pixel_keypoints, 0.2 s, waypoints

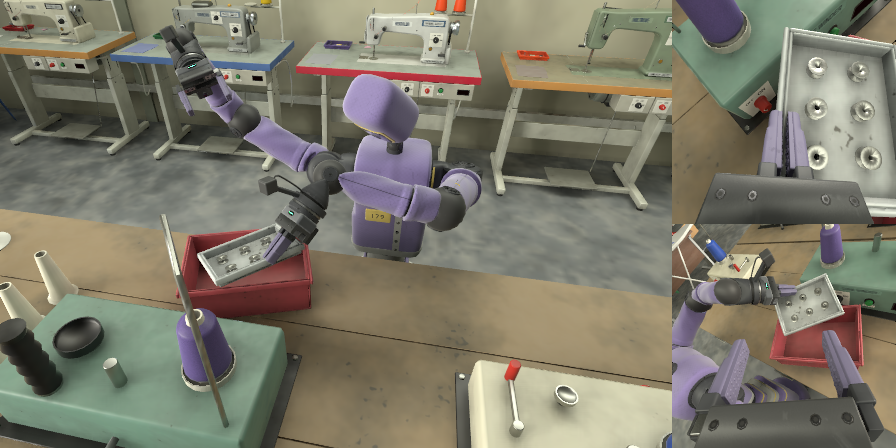R -251 -241 830, 44 80 -40, -90 42 -14, 68. L -116 57 760, -59 80 -7, -50 -31 81, 3. Camera 683, 0 -79 -61

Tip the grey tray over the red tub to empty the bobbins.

R354257500393304500351329500 L462451469418526466417528468
